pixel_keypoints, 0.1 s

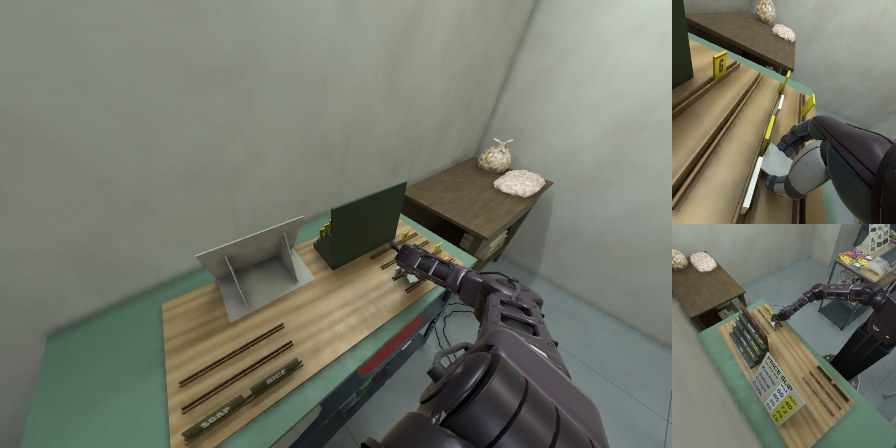R 272 182 814, -13 63 76, 94 -17 30, 32, tips 13 17 104, 20 61 105, 6 61 105, -8 34 51, -17 33 47. Base. Camera 684, 0 -78 -63

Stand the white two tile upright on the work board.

R588545493569573497578570492t501512497i499493499m500494499r500500498l500500498 B500500500
